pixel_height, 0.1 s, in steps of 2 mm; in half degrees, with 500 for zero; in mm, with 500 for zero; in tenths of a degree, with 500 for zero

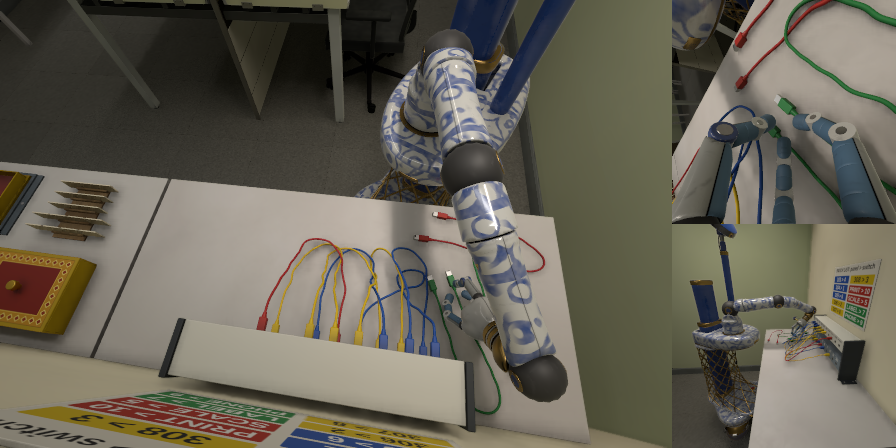R 244 719 155, -13 74 65, 14 67 -73, 24, tips 0 -20 147, 18 10 147, -17 10 146. Base. Camera 1566, -5 90 42, 100 5 0

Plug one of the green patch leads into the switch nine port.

R456289421500500500501t500500499i500500500m500500500 B500500500
